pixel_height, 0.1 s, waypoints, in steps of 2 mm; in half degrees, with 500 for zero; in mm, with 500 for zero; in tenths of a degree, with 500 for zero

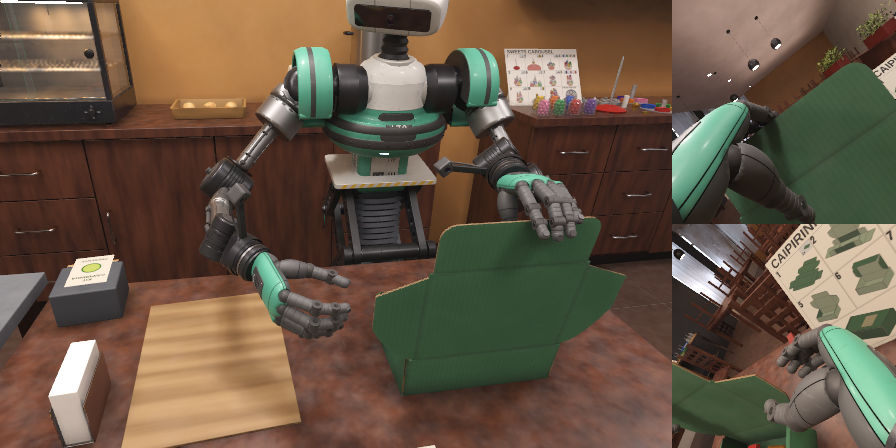R 13 366 522, 99 16 -1, -4 15 -99, 41, tips 15 19 124, 21 75 126, 4 75 125, -13 76 122, -27 78 109. L 276 292 546, 1 69 -73, 1 73 69, 96, tips 15 13 123, 21 -106 124, 4 -106 126, -13 -107 122, -28 -104 102. Base. Camera 1331, 1 44 90, 100 -2 0

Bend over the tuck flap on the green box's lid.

R341297484504505496501t499499500i500501500m500499500r500501500l500500500 L528245519t500500500i500500501m500500500r501500500l500500500 B500500500
